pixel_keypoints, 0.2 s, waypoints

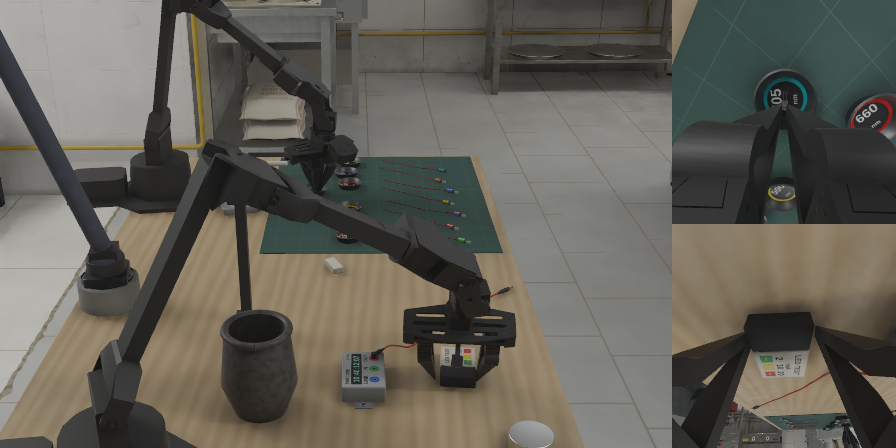R 170 208 1258, 5 73 69, -100 -3 9, 56. L -39 -76 1891, -3 88 47, 83 -24 51, 4. Camera 720, -1 -91 -41

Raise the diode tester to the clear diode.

R625634499642717500600714499 L482367500484444499477446501
